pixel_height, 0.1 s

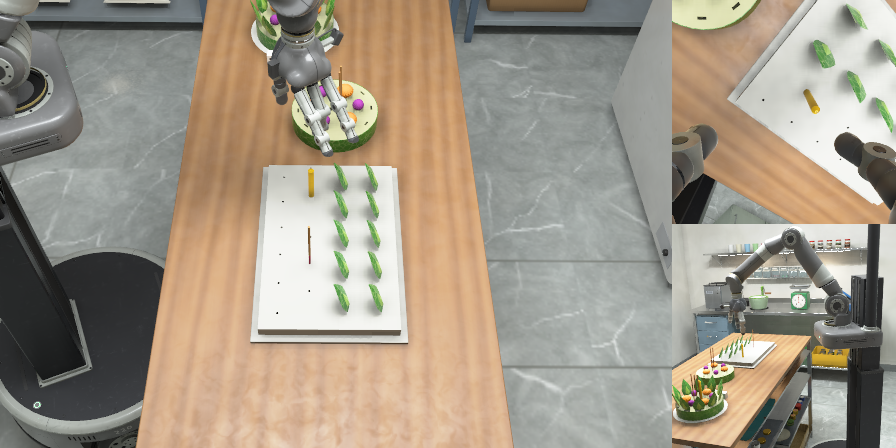R -54 1065 1077, 1 100 -5, 61 -4 -79, 95, tips 0 -66 176, 30 124 157, 0 52 178, -30 125 157. Base. Camera 1293, 1 80 60, 100 -1 0

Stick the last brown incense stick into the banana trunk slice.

R300118228498494501481t500509500i500500501m500488500r500501500
